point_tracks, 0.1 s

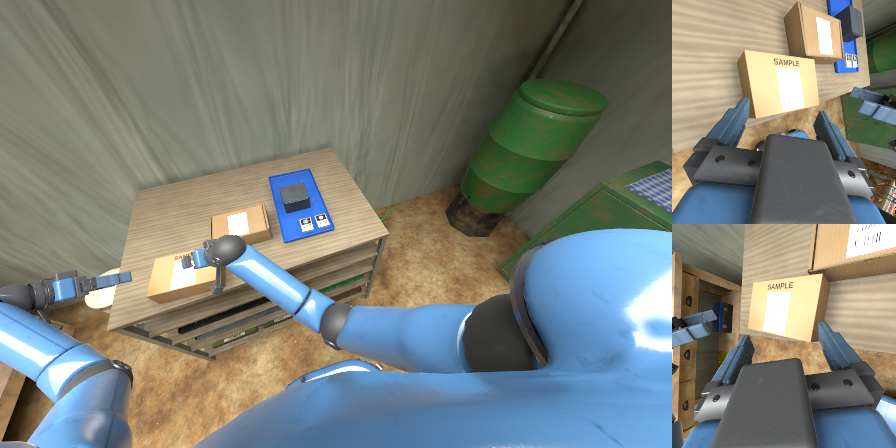R -407 111 693, -68 22 70, 70 -12 71, 94. L -636 162 651, 42 -4 91, 87 -25 -42, 94. Base. Head -17 52. Camera 1606, 0 -62 -79
0: (215.3, 254.2, 0.609)
1: (181.9, 263.3, 0.653)
2: (222.9, 254.7, 0.734)
10: (51.1, 292.2, 0.542)
11: (125.4, 276.0, 0.627)
12: (107.2, 281.7, 0.674)
base: (0.000, 0.000, 0.000)
head: (-0.298, 0.907)

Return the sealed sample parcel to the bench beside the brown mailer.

0: (215.1, 255.2, 0.600)
1: (181.3, 263.6, 0.645)
2: (222.8, 254.2, 0.725)
10: (46.2, 294.4, 0.533)
11: (122.1, 277.3, 0.618)
12: (103.9, 281.9, 0.666)
